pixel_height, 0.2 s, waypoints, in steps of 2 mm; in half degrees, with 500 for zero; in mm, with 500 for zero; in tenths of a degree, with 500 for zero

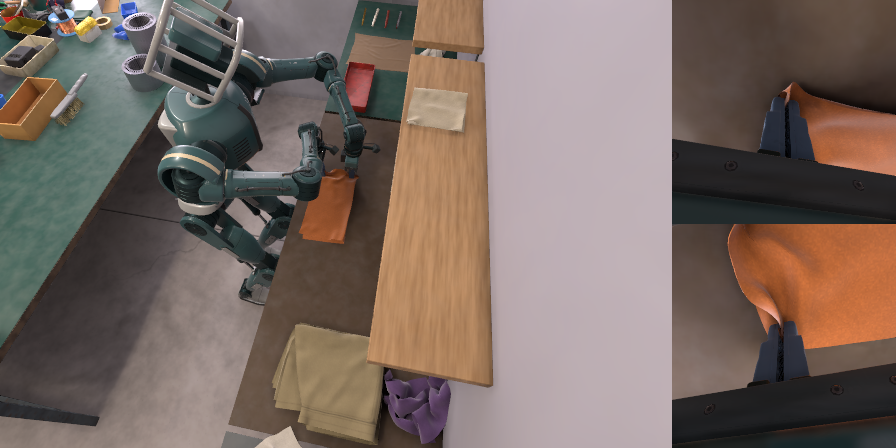R -51 1133 941, 22 97 -8, -16 -5 -99, 3. L 64 1135 933, 0 100 -6, -16 -6 -99, 2. Base. Camera 1929, 0 85 53, 100 0 0

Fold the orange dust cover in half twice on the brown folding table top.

R322173396499500501497 L351174396500500500502 B500500500
